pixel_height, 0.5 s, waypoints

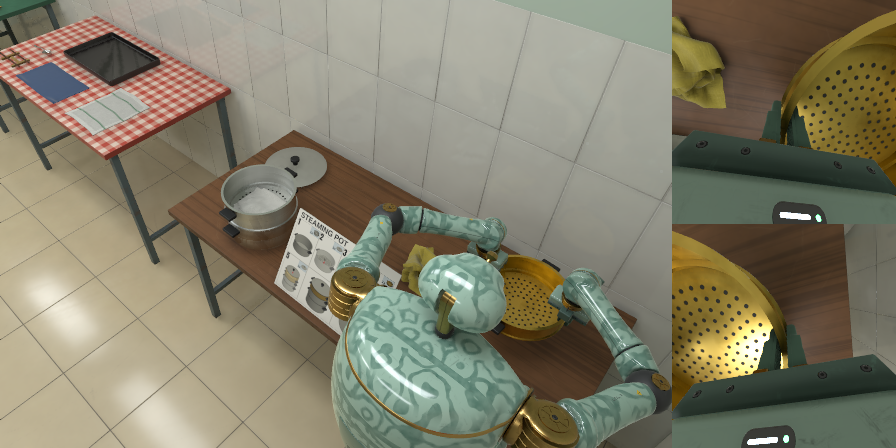R 639 1268 835, 13 98 16, 73 1 -69, 10. L 450 1272 1017, 15 98 14, 73 -2 -68, 10. Base. Camera 1462, -1 72 69, 100 1 0

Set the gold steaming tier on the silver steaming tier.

R564313287499498499491 L477264283500497501490 B500500500
